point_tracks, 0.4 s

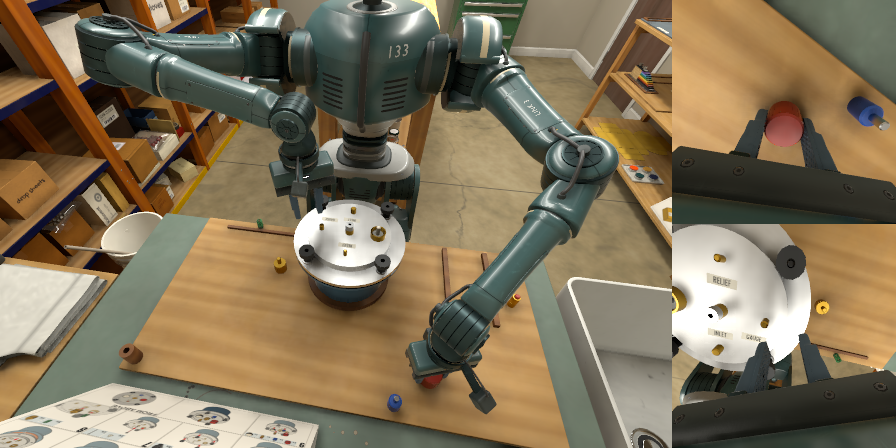R -58 -31 649, 4 65 76, -95 25 -16, 36. L 183 288 603, 2 67 74, -98 14 -10, 40. Base. Camera 676, -1 -68 -74
0: (299.7, 162.0, 0.559)
1: (319.9, 205.0, 0.654)
2: (294.0, 211.6, 0.645)
10: (444.8, 349.1, 0.514)
11: (414.8, 375.6, 0.600)
12: (444.5, 369.7, 0.606)
base: (0.000, 0.000, 0.000)

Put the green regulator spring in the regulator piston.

0: (260.8, 163.4, 0.616)
1: (285.4, 202.8, 0.711)
2: (260.9, 206.1, 0.708)
10: (444.7, 349.0, 0.514)
11: (416.0, 375.3, 0.600)
12: (443.3, 369.9, 0.606)
